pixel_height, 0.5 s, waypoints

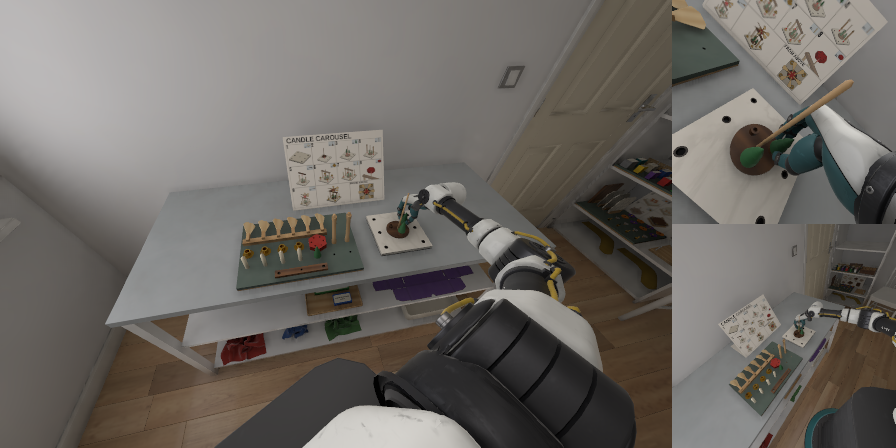R 276 620 629, -6 100 1, -44 -4 90, 18, tips 15 30 124, 24 62 126, 6 63 125, -10 43 56, -22 42 51. Base. Head -36 45. Camera 683, 1 72 69, 100 -1 0

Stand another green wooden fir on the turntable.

R406211099500500500514t500493500i500508500m500507500r500499504l500499503 B500500500
